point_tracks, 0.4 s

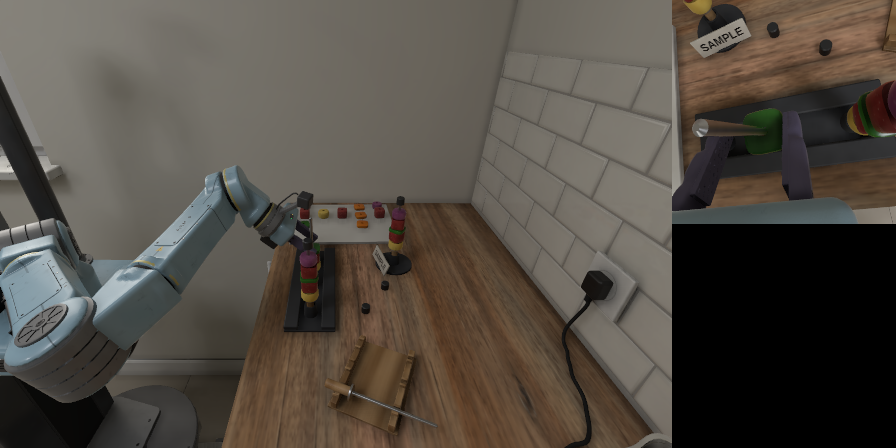R -54 52 687, 74 58 34, 0 50 -86, 44. Camera 503, 1 -87 -50
0: (261.9, 213.8, 0.647)
1: (310.1, 239.6, 0.715)
2: (308.0, 257.2, 0.660)

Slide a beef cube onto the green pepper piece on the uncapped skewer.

0: (243.4, 207.0, 0.640)
1: (293.9, 233.7, 0.708)
2: (290.4, 251.0, 0.653)
